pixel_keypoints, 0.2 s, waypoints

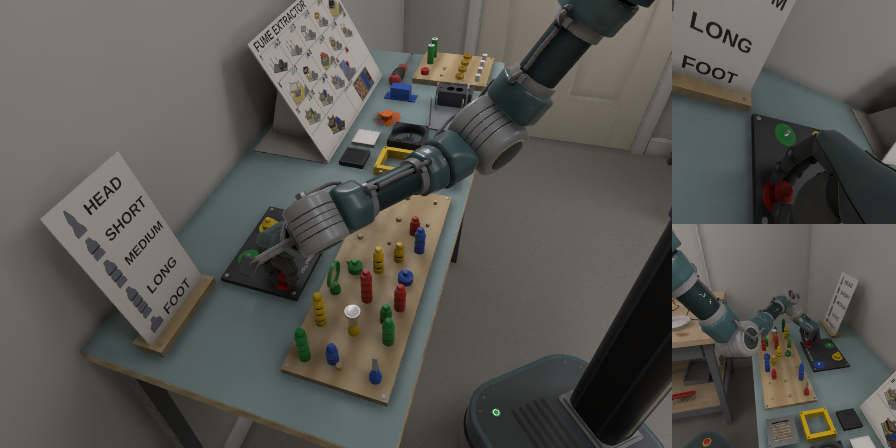R -92 91 840, 6 71 70, -62 -52 59, 16, tips 9 29 124, 25 56 125, 5 64 126, -10 43 56, -22 42 51. Base. Camera 1487, -7 -72 -69

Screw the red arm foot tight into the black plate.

R436502502453585501441565504t501500500i500502500m500501500r500500500l501499500 B500500499
